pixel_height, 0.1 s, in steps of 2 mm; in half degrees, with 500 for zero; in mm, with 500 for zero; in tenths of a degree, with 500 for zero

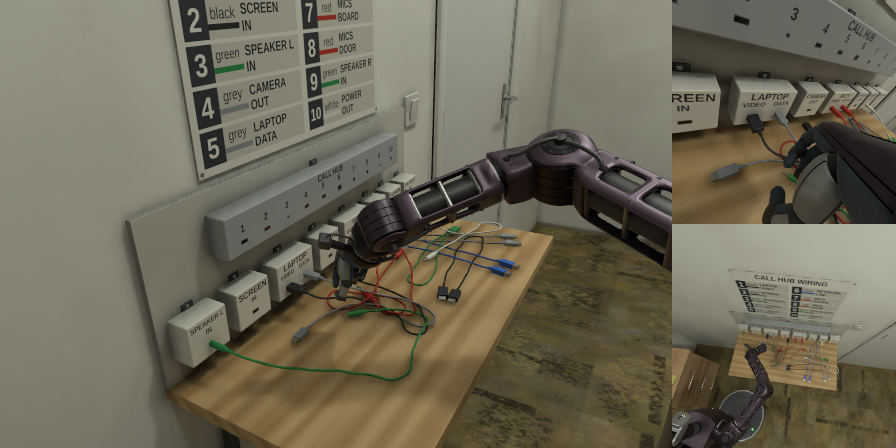R -22 461 765, -31 95 -4, -11 1 99, 13, tips 14 21 91, 15 57 92, 5 37 62, -9 34 56, -18 33 50. Base. Camera 1422, -2 40 92, 100 5 0

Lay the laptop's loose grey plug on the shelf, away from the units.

R329296477507482489501t499499500i500500500m500500500r500500500l500500500 B500500500
